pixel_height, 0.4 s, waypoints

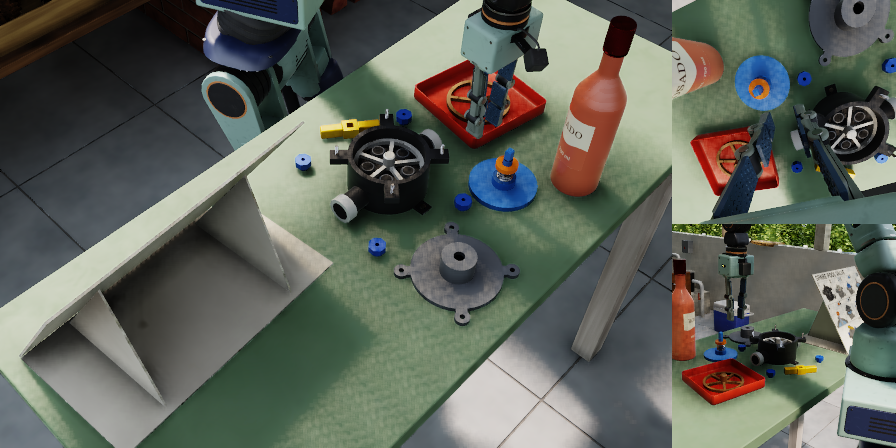R 222 841 915, 0 100 0, -77 -1 -64, 30. Camera 992, 0 77 64, 100 0 0

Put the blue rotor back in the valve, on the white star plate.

R515124137499489500500
